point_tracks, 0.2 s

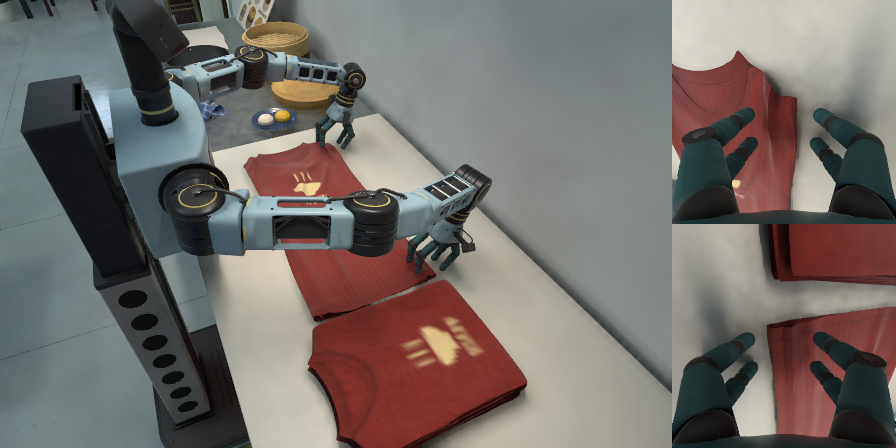R 217 90 1052, -30 79 54, -87 2 -50, 60, tips 18 -38 131, 19 38 131, -19 38 131, -19 -38 131. L -16 -268 1442, -30 78 54, 87 -1 50, 60, tips 18 38 131, 19 -38 131, -19 -38 131, -19 38 131. Base. Camera 1595, -1 -73 -68
0: (448.2, 221.2, 0.987)
1: (438.8, 260.0, 1.072)
2: (413.2, 262.0, 1.033)
3: (0.018, -0.038, 0.131)
4: (0.019, 0.038, 0.131)
5: (-0.019, 0.038, 0.131)
6: (-0.019, -0.038, 0.131)
10: (341.7, 106.7, 1.377)
11: (340.9, 141.8, 1.462)
12: (319.3, 139.7, 1.422)
13: (0.018, 0.038, 0.131)
14: (0.019, -0.038, 0.131)
15: (-0.019, -0.038, 0.131)
16: (-0.019, 0.038, 0.131)
base: (0.000, 0.000, 0.000)

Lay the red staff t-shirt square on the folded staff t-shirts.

0: (448.1, 220.0, 0.985)
1: (440.6, 258.5, 1.071)
2: (414.6, 261.4, 1.034)
10: (341.3, 105.6, 1.374)
11: (342.2, 140.6, 1.461)
12: (320.4, 139.6, 1.423)
13: (0.018, 0.039, 0.131)
16: (-0.019, 0.039, 0.131)
